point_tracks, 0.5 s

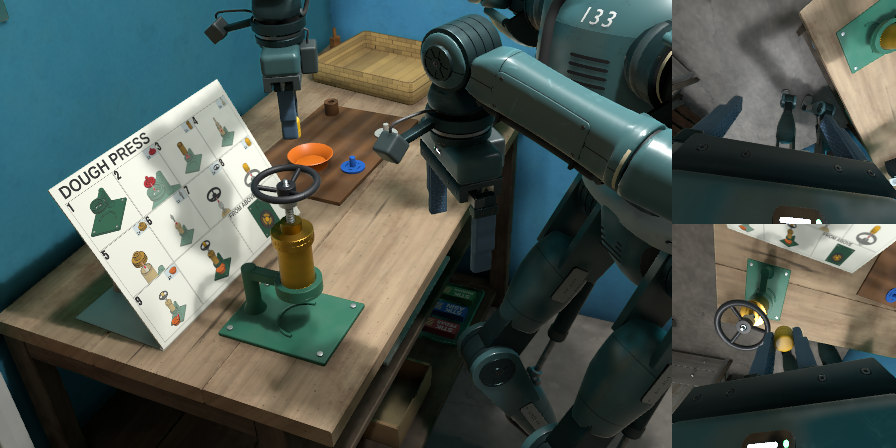R -62 -136 1041, 7 82 56, -1 -56 83, 25. L 136 7 850, 8 83 56, -27 -52 81, 110. Base. Camera 767, -8 -83 -56
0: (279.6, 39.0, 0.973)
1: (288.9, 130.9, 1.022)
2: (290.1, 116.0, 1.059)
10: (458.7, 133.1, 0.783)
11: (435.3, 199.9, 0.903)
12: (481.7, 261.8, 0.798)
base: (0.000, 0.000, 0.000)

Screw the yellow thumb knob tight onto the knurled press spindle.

0: (268.5, 58.4, 0.919)
1: (286.2, 148.0, 0.981)
2: (273.1, 144.4, 0.991)
10: (458.5, 133.3, 0.783)
11: (435.2, 200.0, 0.903)
12: (481.5, 261.9, 0.798)
